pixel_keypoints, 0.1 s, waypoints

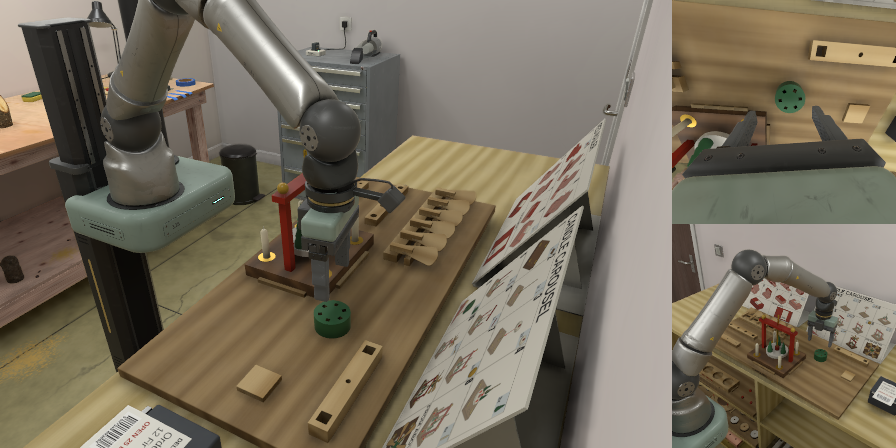R -5 75 744, 1 86 51, -33 48 -81, 80. Base. Camera 1381, -1 -88 -48

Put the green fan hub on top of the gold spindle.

R492493503505570502483628502
